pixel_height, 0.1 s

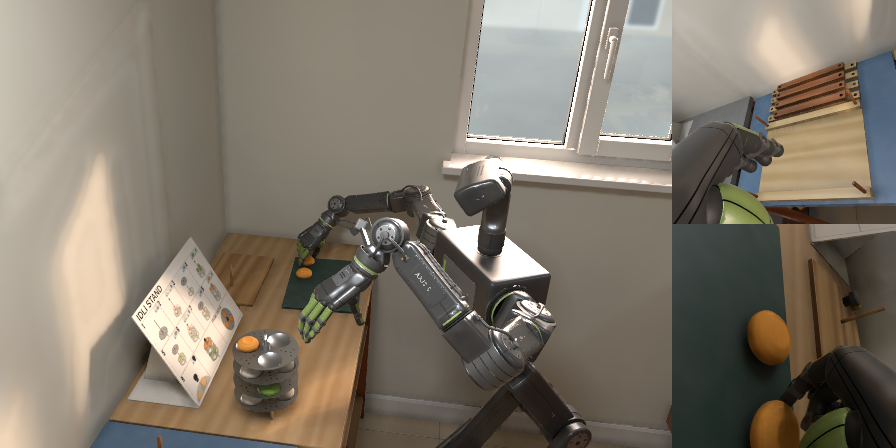R -65 1164 2021, -25 94 22, -65 1 -76, 33, tips 15 13 124, 15 78 126, 7 44 72, -10 40 63, -21 39 57. L 16 771 1080, 0 100 0, 94 0 33, 96, tips 15 12 123, 21 -106 124, 4 -106 125, -13 -107 122, -28 -104 102. Base. Camera 1194, 1 45 89, 100 -3 0

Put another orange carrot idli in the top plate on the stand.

R306258030500500500485t501507499i501493499m500500497r500500498l500500498 L331324423500500500500 B500500500
